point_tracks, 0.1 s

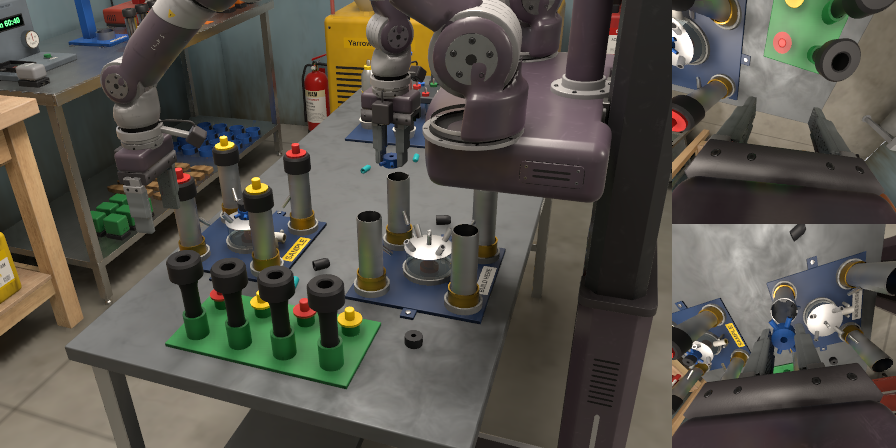R 102 -123 1202, 6 87 49, 89 18 -43, 31. L -290 -18 1075, 6 87 48, -28 48 -83, 74. Base. Camera 681, -6 -87 -48
0: (389.6, 92.0, 1.144)
1: (377.8, 153.7, 1.213)
2: (403.6, 157.6, 1.191)
10: (142.5, 143.4, 1.017)
11: (142.2, 225.8, 1.036)
12: (171.2, 199.0, 1.114)
base: (0.000, 0.000, 0.000)

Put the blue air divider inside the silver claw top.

0: (396.3, 97.9, 1.137)
1: (385.0, 160.2, 1.203)
2: (409.2, 163.0, 1.186)
10: (142.7, 143.3, 1.017)
11: (142.3, 225.7, 1.036)
12: (171.3, 198.9, 1.114)
